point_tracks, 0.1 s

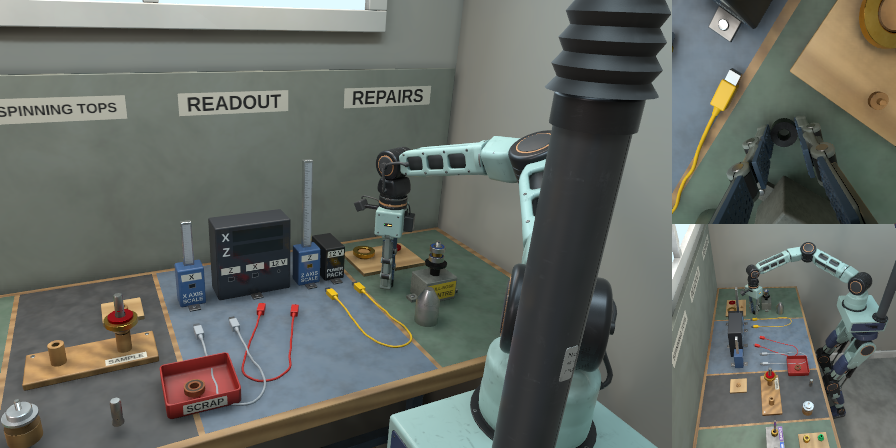R 123 126 1283, -3 93 38, 27 -35 89, 29. Base. Camera 621, 3 -92 -38
0: (390.0, 229.5, 1.238)
1: (384.6, 280.4, 1.261)
2: (388.4, 271.4, 1.304)
base: (0.000, 0.000, 0.000)

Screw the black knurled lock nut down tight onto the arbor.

0: (390.4, 223.9, 1.232)
1: (386.1, 274.3, 1.260)
2: (387.8, 267.1, 1.295)
